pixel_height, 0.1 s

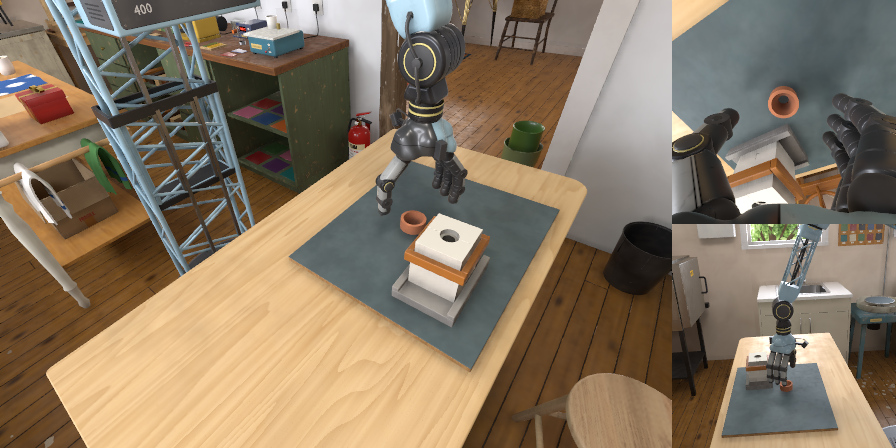R 142 446 597, 0 100 0, 93 0 37, 123, tips 0 -74 176, 30 72 178, 0 72 178, -30 72 178. Base. Camera 550, -4 65 76, 100 6 0

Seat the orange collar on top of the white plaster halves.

R414199094500498499501t500499500i500500500m500500500r500500500 B500500500
